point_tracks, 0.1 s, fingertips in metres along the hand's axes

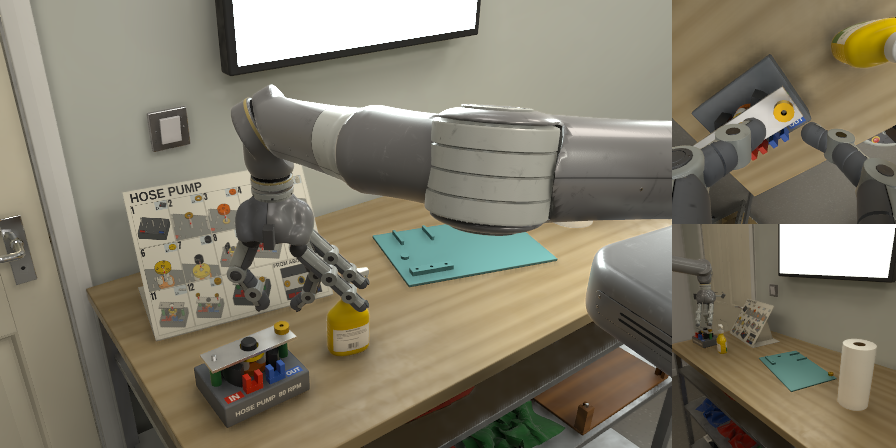R -86 113 984, 1 89 46, 100 1 -5, 31, tips 0 -28 176, 30 125 157, 0 26 178, -30 124 157. Base. Camera 1535, -1 -89 -46
0: (274.2, 227.4, 0.929)
1: (262.3, 296.3, 0.985)
2: (295.2, 296.8, 0.983)
3 thumb: (0.000, -0.028, 0.176)
4 index: (0.030, 0.125, 0.157)
5 middle: (0.000, 0.026, 0.178)
6 ring: (-0.030, 0.124, 0.157)
base: (0.000, 0.000, 0.000)

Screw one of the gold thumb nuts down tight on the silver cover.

0: (274.9, 243.6, 0.941)
1: (263.5, 309.8, 1.000)
2: (295.3, 312.3, 0.993)
3 thumb: (0.000, -0.029, 0.176)
6 ring: (-0.030, 0.125, 0.157)
